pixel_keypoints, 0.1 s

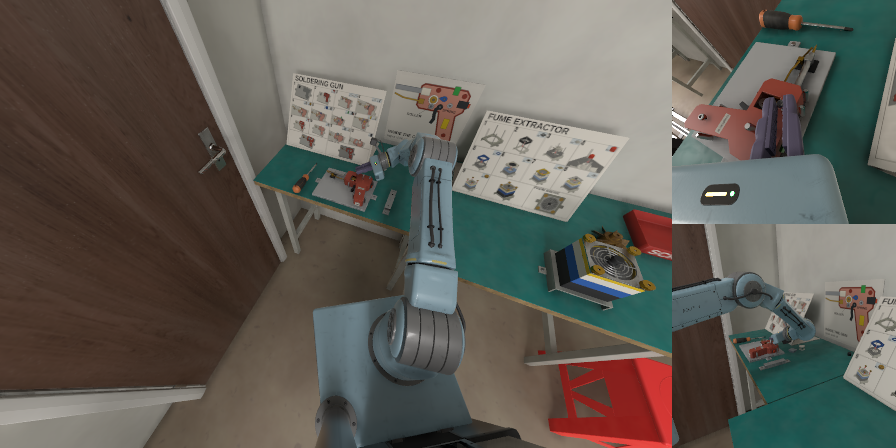R 94 -223 919, -94 28 21, -11 -81 58, 8. Head -9 55. Camera 688, 0 -57 -82

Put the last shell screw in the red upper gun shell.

R550404502522420506521416498
